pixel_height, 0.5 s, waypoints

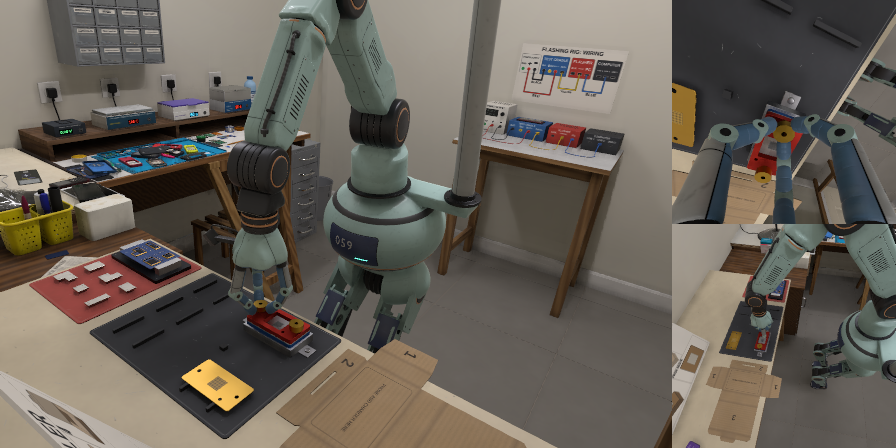R -107 465 675, 0 100 0, 71 0 71, 20, tips 0 -18 146, 16 9 146, -16 9 146. Base. Camera 514, 2 41 91, 100 -6 0

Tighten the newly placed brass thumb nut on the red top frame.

R259303049500581500485t500504498i495498498m506496497 B500500500
